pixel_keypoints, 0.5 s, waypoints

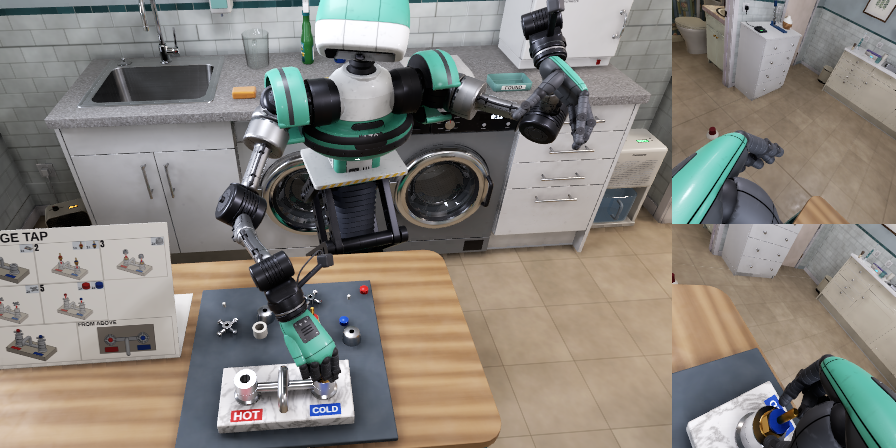R -24 273 953, 7 74 67, 59 50 -63, 20, tips 15 23 124, 16 71 126, 7 44 74, -10 40 66, -21 39 59. L 389 -179 921, -49 87 -7, -84 -46 28, 96, tips 15 12 123, 21 -106 124, 4 -106 125, -13 -107 122, -28 -104 102. Base. Camera 923, -1 -78 -63

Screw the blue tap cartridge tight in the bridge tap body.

R480658501481706498491721505t500503500i500489500m500500500r500500500l500500500 L738271500679336500739373500 B500500500
